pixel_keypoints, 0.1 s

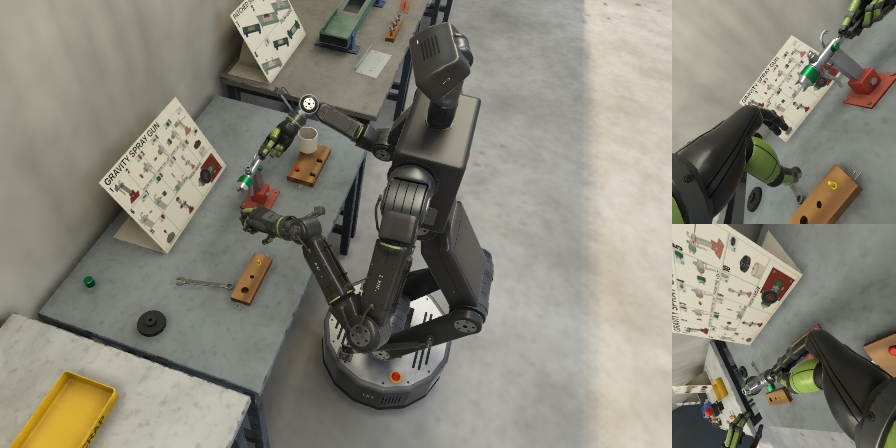R -235 -228 1606, -38 73 -57, -55 32 77, 0, tips 15 41 124, 23 50 125, 6 56 126, -10 42 57, -22 41 52. L -228 20 1418, -46 46 76, 67 74 -4, 62, tips 15 -8 124, 24 -85 126, 7 -86 125, -10 -40 66, -21 -39 60. Base. Camera 2042, 6 -64 -77

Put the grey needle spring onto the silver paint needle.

R442360498427393498425397498t500506498i500499500m500494497r500500500l501500500 L435479500430527500409491500t500500500m500500500r500500500l500500500 B500500500
